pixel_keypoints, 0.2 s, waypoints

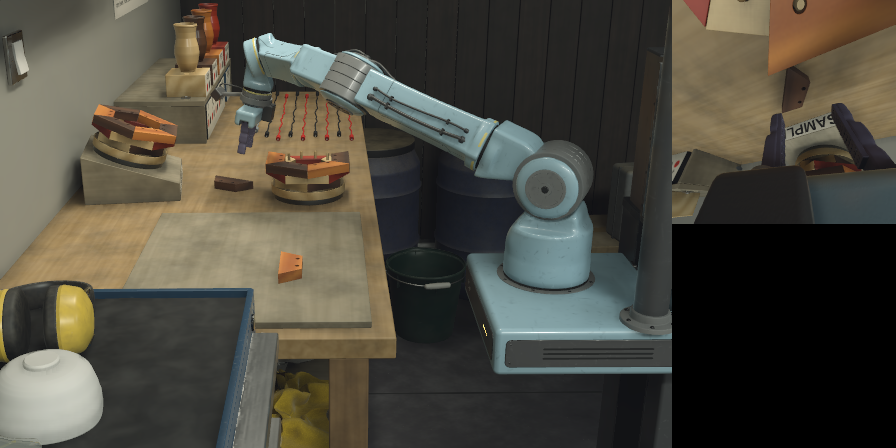R -193 -181 1964, -20 91 36, -17 33 -93, 48. Camera 603, 0 -94 -34

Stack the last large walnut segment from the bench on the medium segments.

R414315504412386506397396509
